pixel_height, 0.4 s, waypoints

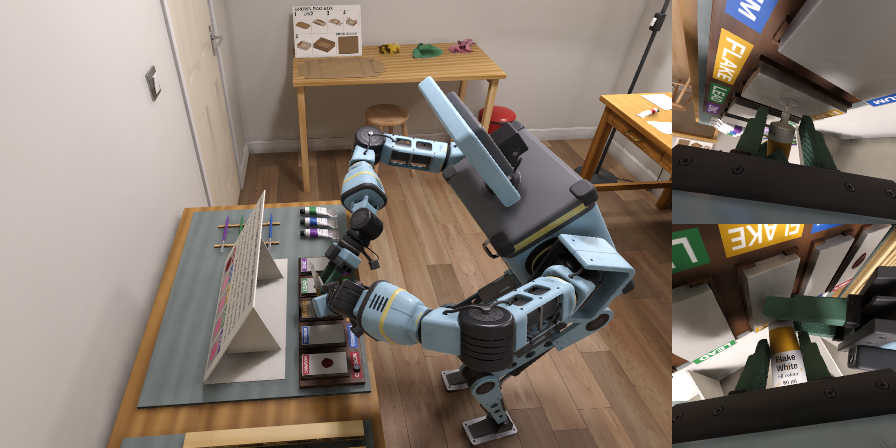R -48 880 822, -58 58 -57, 37 -43 -82, 34. L -43 911 804, -32 71 62, -89 -2 -45, 38. Base. Camera 972, -1 63 78, 100 1 0

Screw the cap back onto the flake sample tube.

R321288089499500499499 L325301074500500500497 B500501500
